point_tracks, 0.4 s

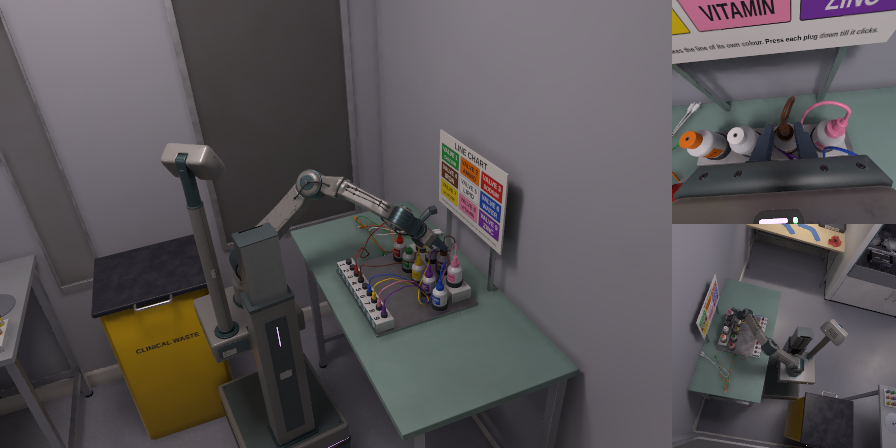R 378 76 1944, 72 42 55, 34 48 -81, 28. Base. Camera 1295, -9 -85 -53
0: (419.3, 230.1, 1.878)
1: (437.2, 240.7, 1.963)
2: (443.9, 247.6, 1.924)
base: (0.000, 0.000, 0.000)

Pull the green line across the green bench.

0: (415.4, 227.8, 1.866)
1: (433.6, 238.6, 1.952)
2: (440.3, 245.5, 1.913)
